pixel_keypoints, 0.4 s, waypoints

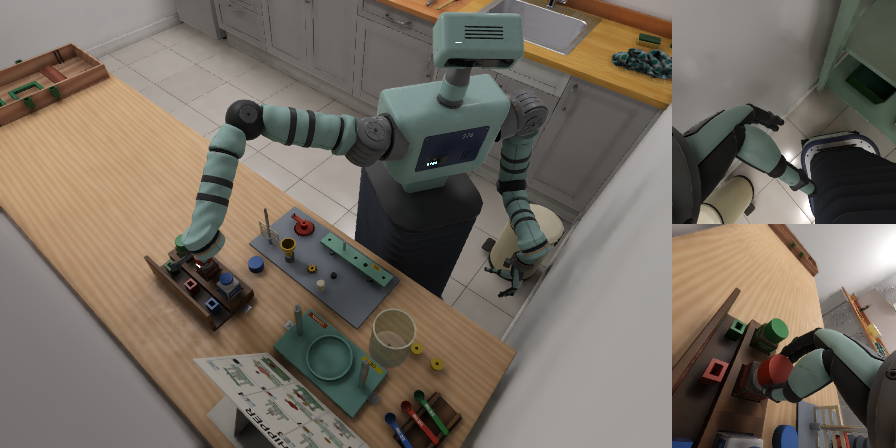R -352 81 1081, -3 62 78, -49 -69 53, 36, tips 13 13 105, 18 62 105, 3 62 105. L 512 188 1326, -56 21 80, -52 -84 -14, 81, tips 13 10 103, 18 -89 104, 3 -90 105. Base. Camera 1896, 2 -63 -78

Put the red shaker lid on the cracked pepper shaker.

R357508511370557514365540506t501520496i499487497m500492498 L691579500649566500663604500t500500500i500500500m500500500 B500500500
